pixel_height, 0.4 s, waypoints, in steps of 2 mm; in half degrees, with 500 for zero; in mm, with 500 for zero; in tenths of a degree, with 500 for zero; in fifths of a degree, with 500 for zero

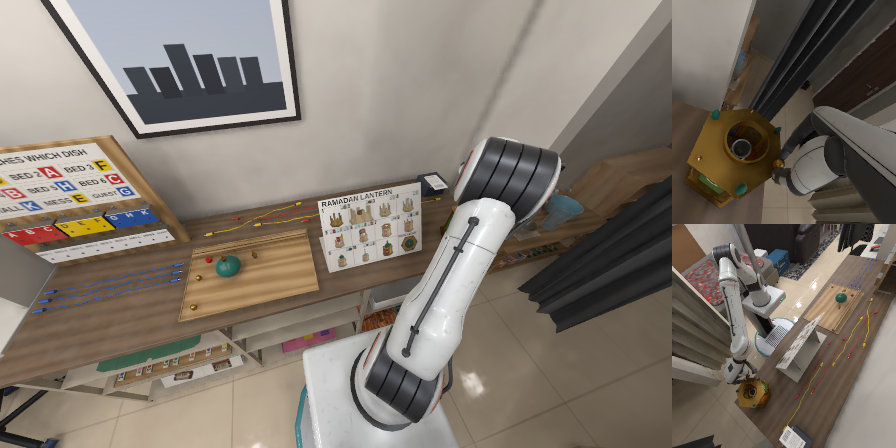R 559 648 572, 0 100 -1, 100 0 -9, 5, tips 20 48 177, 22 86 178, 9 63 99, -14 59 88, -31 57 80. Base. Head -15 48. Camera 1597, 0 74 67, 100 0 0

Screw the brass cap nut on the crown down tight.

R480225475500500500496t484505500i514497500m500500499r500500500l501500500 E500500
